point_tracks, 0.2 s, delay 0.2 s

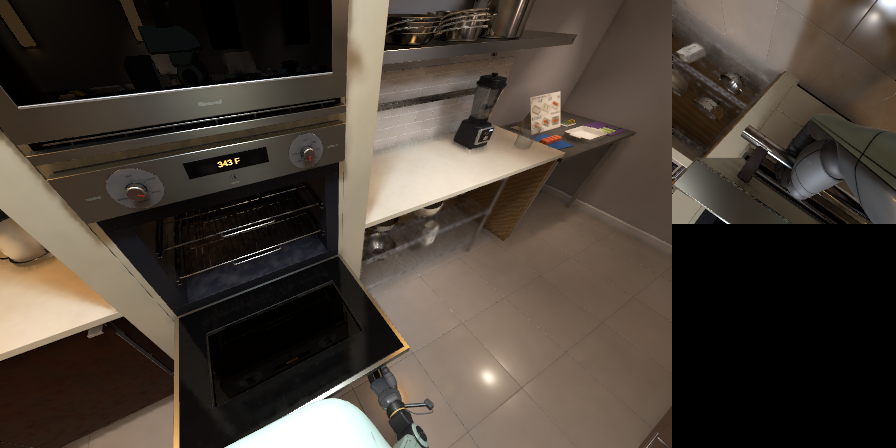R 148 481 928, -33 -88 35, -15 41 90, 0, tips 19 54 145, 25 65 151, 5 58 147, -16 58 146. Base. Head 66 42. Camera 1735, 0 -74 -67
0: (387.9, 388.7, 0.886)
1: (375.6, 353.0, 0.919)
2: (374.0, 352.7, 0.937)
3: (0.019, 0.054, 0.145)
4: (0.025, 0.065, 0.151)
5: (0.005, 0.058, 0.147)
6: (-0.016, 0.058, 0.146)
base: (0.000, 0.000, 0.000)
head: (1.151, 0.734)

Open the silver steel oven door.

0: (387.9, 389.0, 0.885)
1: (375.7, 353.2, 0.917)
2: (374.1, 352.9, 0.935)
3: (0.026, 0.068, 0.139)
4: (0.026, 0.041, 0.141)
5: (0.005, 0.057, 0.146)
